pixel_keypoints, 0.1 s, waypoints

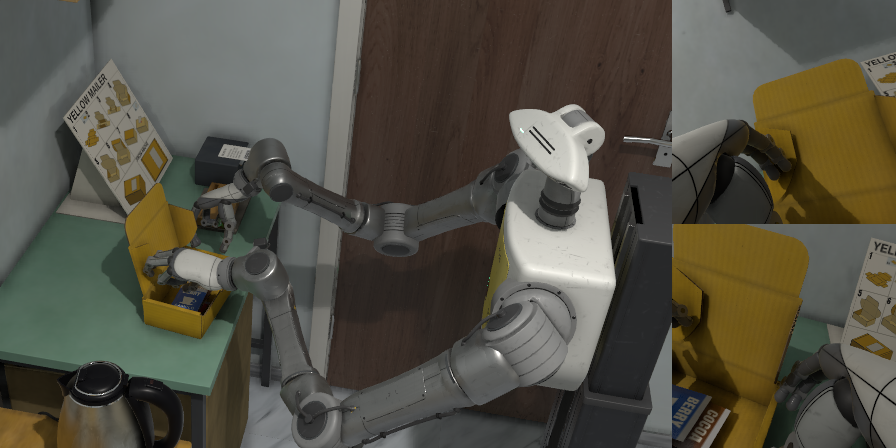R -275 42 2079, -15 95 27, -95 -21 24, 47, tips 13 18 135, 26 80 135, 7 81 135, -11 43 71. L -335 108 1946, -56 36 75, 81 45 39, 64, tips 12 -11 134, 26 -91 136, 7 -91 136, -11 -43 72. Base. Camera 1347, 8 -81 -58

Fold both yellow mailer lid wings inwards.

R378457503389540503358531504t500502500i499509501m500499500r500500500 L367549480368593483327569487t500500500i500498500m500500500r500500500 B500500500
